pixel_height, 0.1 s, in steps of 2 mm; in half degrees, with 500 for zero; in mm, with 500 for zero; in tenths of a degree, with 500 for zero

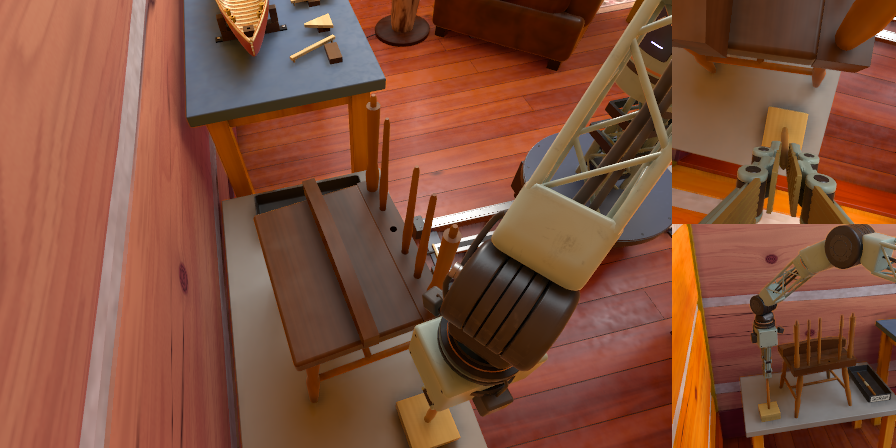R 122 682 148, -1 100 0, 95 1 32, 9. Base. Camera 1398, -5 82 57, 100 6 0

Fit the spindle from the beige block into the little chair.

R443392361500500500491 B500500500
